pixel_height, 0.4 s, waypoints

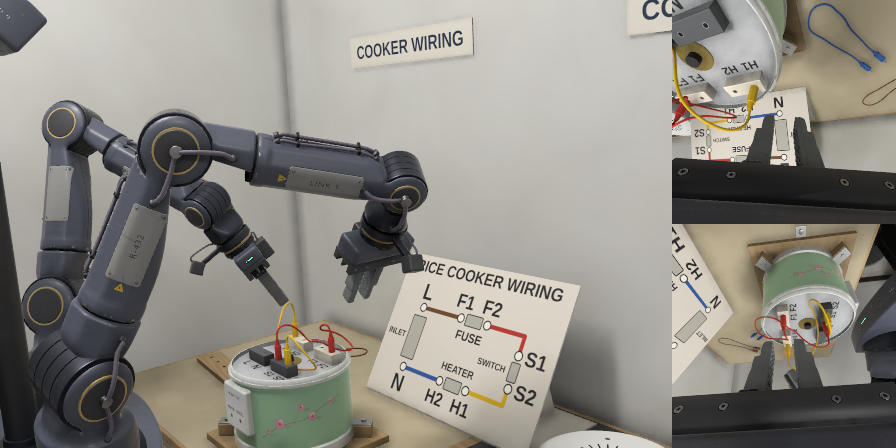R 13 308 1114, -31 83 47, -83 1 -56, 20. L -133 367 1328, 52 85 12, -23 1 97, 20. Base. Camera 606, -1 17 98, 100 7 0

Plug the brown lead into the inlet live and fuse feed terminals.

R356291297500500500500 L305292204500502501500 B500500500
